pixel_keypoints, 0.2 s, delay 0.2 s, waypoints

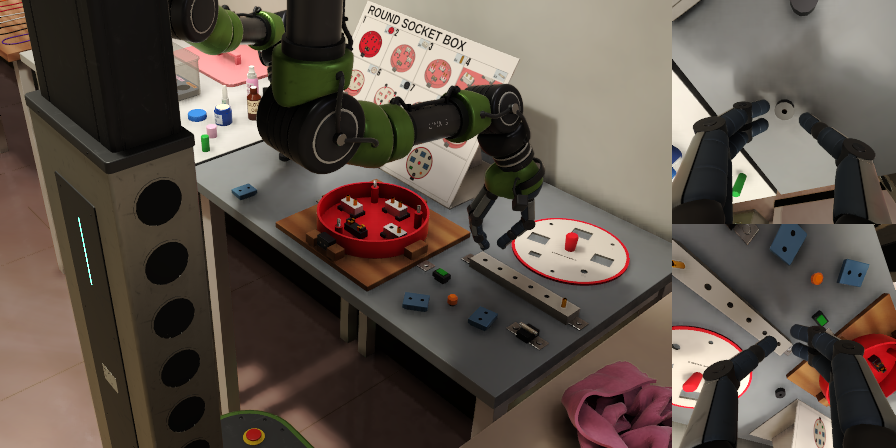R 259 23 1328, -17 83 54, -98 -12 -12, 15, tips 0 -16 146, 12 15 147, -12 16 147. L -109 -169 1713, -2 80 60, 17 59 -79, 33, tips 0 26 146, 12 -24 147, -12 -24 147. Base. Camera 836, 1 -84 -55

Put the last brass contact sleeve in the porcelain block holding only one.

R752486460736583462718577465t500500500i500500500m500500500 L447304500450388501447371499t500500500i500500500m500500500 B500500500
